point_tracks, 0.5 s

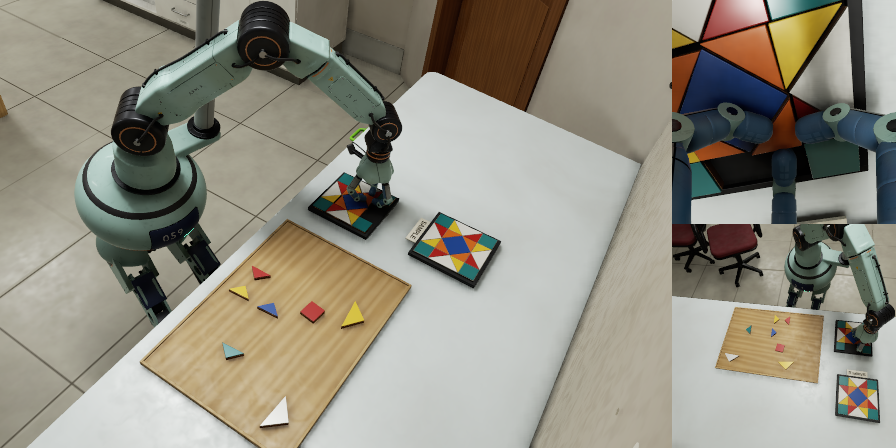R 89 -64 1487, -9 69 72, 97 -10 22, 18, tips 0 -17 132, 15 9 132, -15 9 132. Base. Camera 1036, 8 -69 -72
0: (375.1, 164.2, 1.401)
1: (361.7, 199.6, 1.483)
2: (375.6, 198.3, 1.492)
3: (0.000, -0.017, 0.132)
4: (0.015, 0.009, 0.132)
5: (-0.015, 0.009, 0.132)
base: (0.000, 0.000, 0.000)

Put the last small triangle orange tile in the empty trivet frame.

0: (375.0, 164.2, 1.401)
1: (360.4, 199.7, 1.482)
2: (376.9, 198.2, 1.492)
3: (0.000, -0.021, 0.132)
4: (0.018, 0.011, 0.132)
5: (-0.018, 0.011, 0.132)
